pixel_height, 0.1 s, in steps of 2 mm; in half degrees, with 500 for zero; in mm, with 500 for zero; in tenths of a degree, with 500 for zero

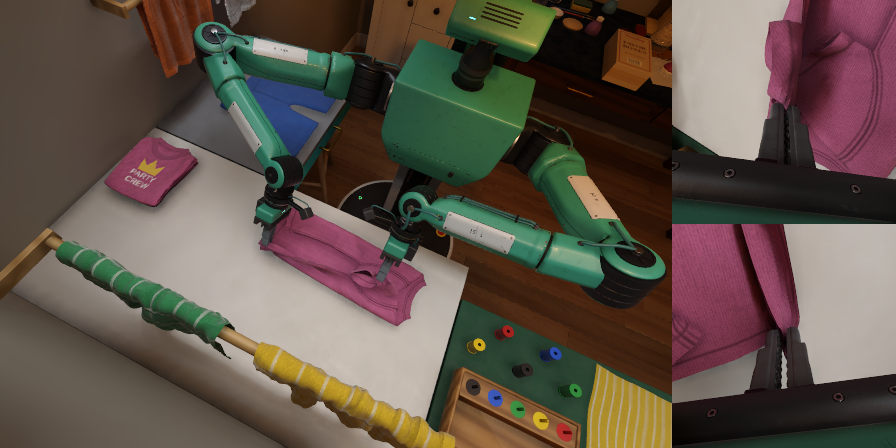R -111 842 418, -22 88 -43, -40 -48 -78, 6. L 183 785 306, -24 85 -47, 40 53 75, 2. Base. Camera 1664, 8 87 49, 100 -9 0

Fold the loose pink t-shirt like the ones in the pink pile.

R267238410493500504501 L383269433493500504498 B500500500
